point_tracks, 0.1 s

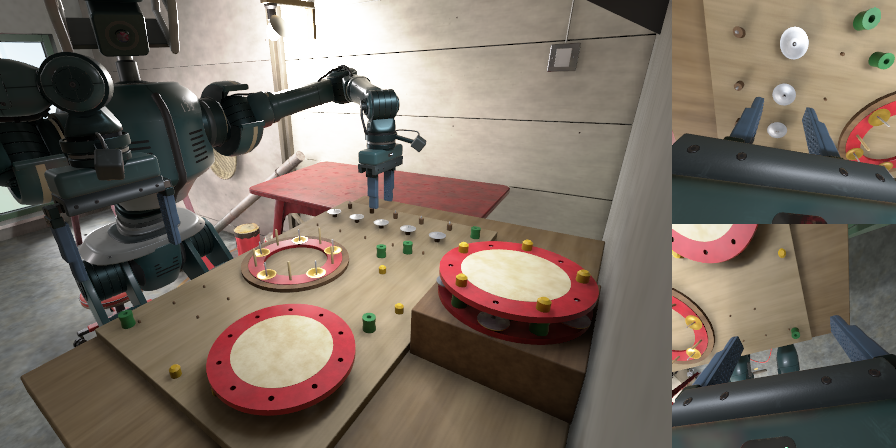R -273 36 486, 5 92 40, -64 33 -69, 110. L 105 -57 850, 5 92 39, -64 33 -69, 50. Base. Camera 376, -5 -92 -40
0: (101.9, 161.5, 0.439)
1: (175.4, 233.2, 0.531)
2: (73.6, 271.3, 0.441)
10: (380.1, 146.5, 0.804)
11: (371.6, 202.7, 0.826)
12: (388.3, 194.2, 0.874)
base: (0.000, 0.000, 0.000)

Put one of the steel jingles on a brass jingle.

10: (380.0, 148.8, 0.805)
11: (371.6, 204.9, 0.828)
12: (388.3, 196.3, 0.876)
